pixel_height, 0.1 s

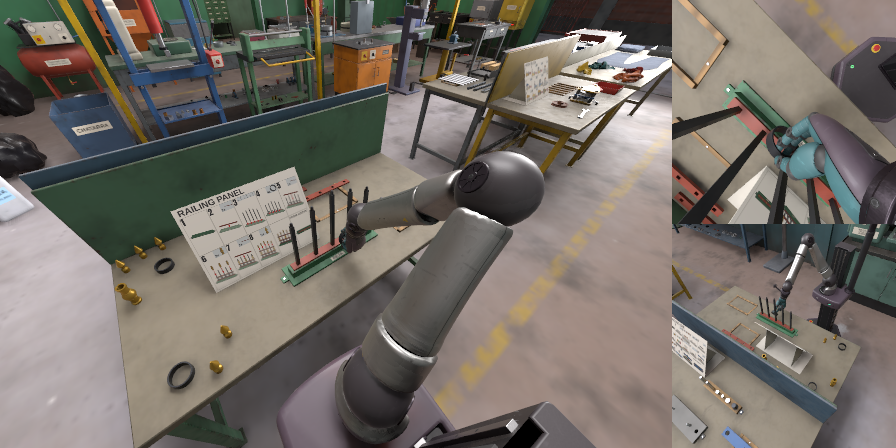R 32 639 592, -49 51 71, 48 83 -27, 1, tips 15 39 124, 23 54 126, 6 56 126, -10 43 56, -22 42 51. Base. Head -31 45. Camera 753, 0 71 71, 100 0 0

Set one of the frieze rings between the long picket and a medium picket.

R344233114500500500499t501513496i498492497m500492496r500500500l501499501 B500500500 E500500
